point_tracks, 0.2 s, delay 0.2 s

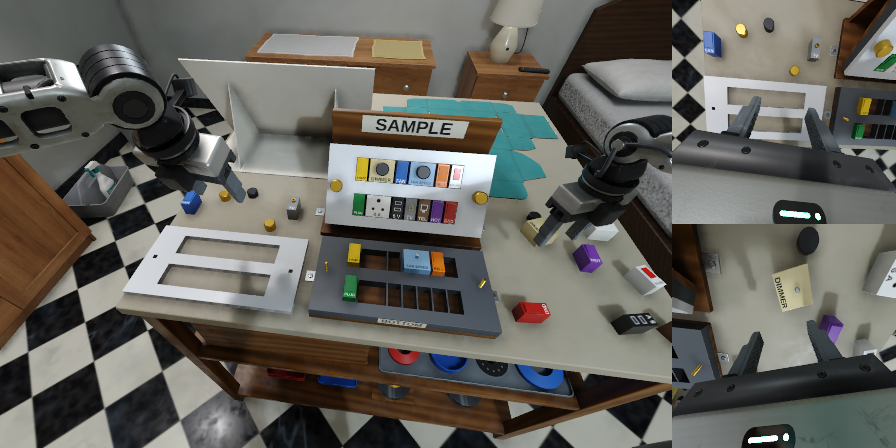R 424 22 570, 0 67 75, 97 -17 15, 62. L -191 -55 488, 9 38 92, 97 19 -18, 62. Base. Head -8 48. Camera 507, 0 -66 -75
0: (598.3, 187.3, 0.481)
1: (538.2, 238.5, 0.564)
2: (575.0, 231.1, 0.577)
10: (175.2, 143.3, 0.378)
11: (240.9, 193.7, 0.481)
12: (195.7, 185.0, 0.496)
base: (0.000, 0.000, 0.000)
head: (-0.140, 0.844)

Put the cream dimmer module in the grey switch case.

0: (598.3, 184.9, 0.480)
1: (538.2, 236.5, 0.564)
2: (575.0, 229.0, 0.576)
10: (175.3, 143.3, 0.378)
11: (240.9, 193.8, 0.481)
12: (195.8, 185.0, 0.496)
base: (0.000, 0.000, 0.001)
